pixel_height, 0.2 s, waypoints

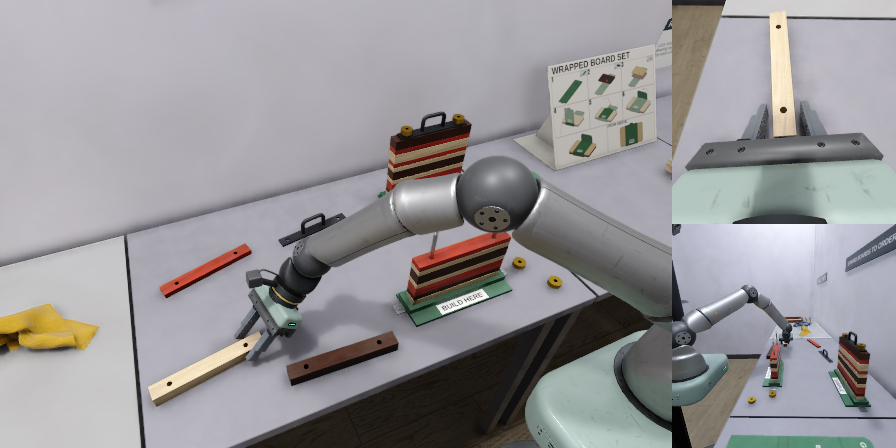R -179 752 472, -60 71 -38, -54 0 84, 46. Camera 777, 0 68 74, 100 1 0

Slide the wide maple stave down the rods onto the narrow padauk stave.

R246343026500500500460
